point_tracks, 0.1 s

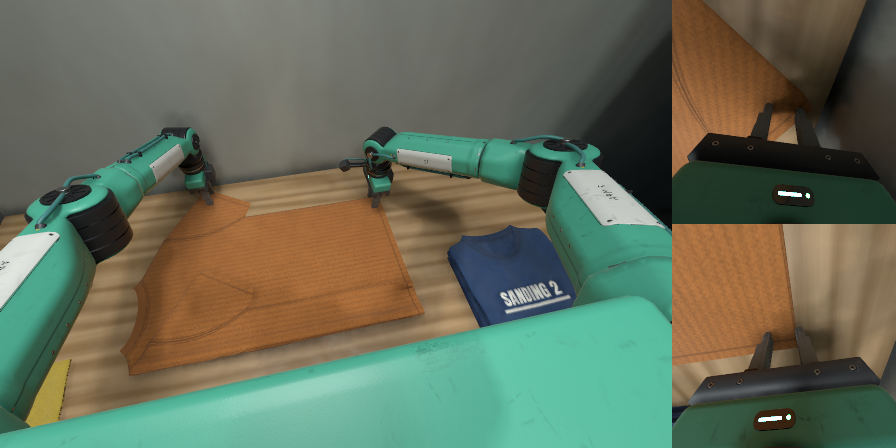R 114 -77 906, 0 58 82, -21 -80 56, 34. L -392 -86 912, 1 58 81, -20 -80 57, 34. Base. Head -12 54. Camera 1510, 0 -58 -82
0: (376.3, 169.9, 0.808)
1: (374.5, 204.8, 0.891)
2: (369.6, 191.6, 0.921)
10: (193.1, 166.7, 0.815)
11: (208.8, 188.9, 0.928)
12: (208.1, 201.7, 0.897)
base: (0.000, 0.000, 0.000)
head: (-0.202, 0.951)

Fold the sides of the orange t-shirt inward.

0: (376.2, 170.9, 0.811)
1: (374.2, 205.2, 0.895)
2: (369.7, 192.9, 0.924)
10: (193.3, 167.6, 0.816)
11: (208.9, 190.1, 0.928)
12: (208.3, 202.2, 0.900)
